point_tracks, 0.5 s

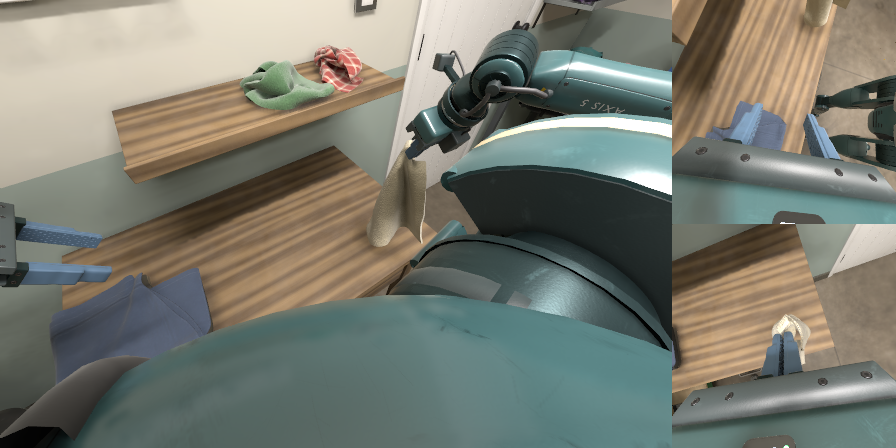R 158 -147 506, -23 22 95, 87 -39 30, 3. L -329 44 336, 44 22 87, 64 60 -48, 58. Base. Head -43 52. Camera 1396, 0 -62 -78
0: (453.3, 112.8, 0.392)
1: (408.7, 152.2, 0.502)
2: (417.5, 148.8, 0.509)
10: (-75.0, 241.3, 0.232)
11: (96.8, 275.5, 0.318)
12: (86.7, 237.1, 0.355)
base: (0.000, 0.000, 0.000)
head: (-0.751, 0.899)

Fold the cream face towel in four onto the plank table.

0: (403.2, 132.9, 0.437)
1: (371.9, 166.9, 0.545)
2: (379.4, 163.4, 0.553)
10: (-75.2, 241.2, 0.232)
11: (96.7, 275.4, 0.318)
12: (86.6, 237.0, 0.355)
